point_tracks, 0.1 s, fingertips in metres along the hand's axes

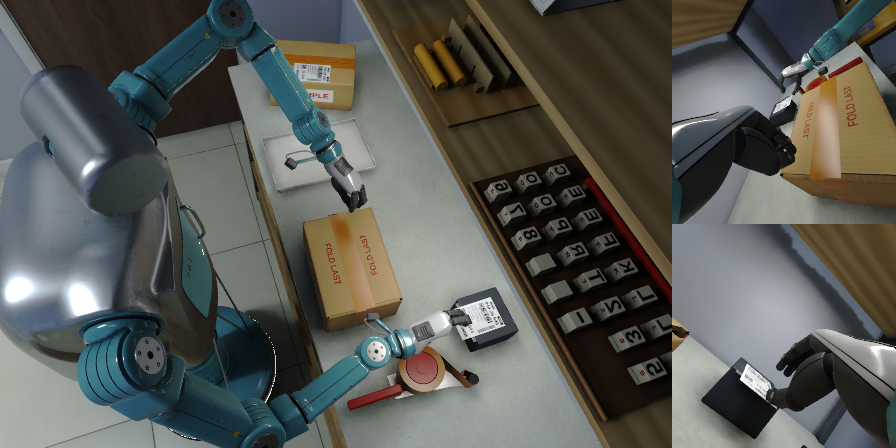R 272 230 1083, 67 13 73, 66 -54 -52, 31, tips 15 24 124, 21 69 126, 4 70 125. L 38 -47 1173, 13 62 77, -75 -45 48, 0, tips 15 -44 122, 22 -53 126, 4 -50 125. Base. Camera 1161, 4 -49 -87
0: (425.1, 323.9, 0.995)
1: (444.2, 327.5, 1.096)
2: (461.7, 318.0, 1.070)
3 thumb: (0.015, 0.024, 0.124)
4 index: (0.021, 0.069, 0.126)
5 middle: (0.004, 0.070, 0.125)
10: (344.6, 170.2, 1.080)
11: (347.0, 202.5, 1.178)
12: (353.1, 205.9, 1.168)
13 thumb: (0.015, -0.044, 0.122)
14 index: (0.022, -0.053, 0.126)
15 middle: (0.004, -0.050, 0.125)
base: (0.000, 0.000, 0.000)

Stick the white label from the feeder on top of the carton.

0: (425.2, 325.6, 1.009)
1: (443.9, 329.0, 1.110)
2: (461.4, 319.5, 1.083)
3 thumb: (0.015, 0.024, 0.125)
4 index: (0.021, 0.070, 0.126)
5 middle: (0.004, 0.070, 0.126)
10: (344.6, 170.3, 1.080)
11: (346.9, 202.5, 1.178)
12: (353.1, 205.9, 1.168)
13 thumb: (0.015, -0.044, 0.123)
14 index: (0.022, -0.052, 0.125)
15 middle: (0.004, -0.049, 0.125)
